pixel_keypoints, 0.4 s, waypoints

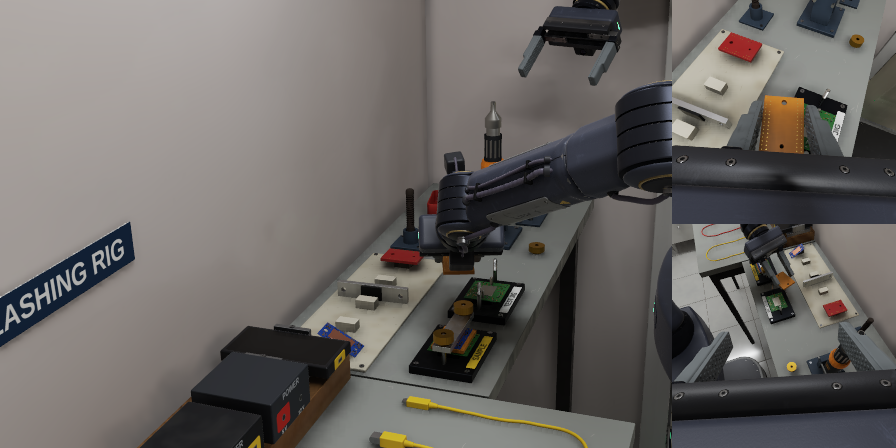R 352 -240 1546, -48 79 -37, -78 -20 59, 110. L 174 43 1403, 8 29 95, 100 -2 -7, 43. Camera 619, -5 -94 -35

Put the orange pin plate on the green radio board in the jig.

R749191500 L632514519669552507629546519
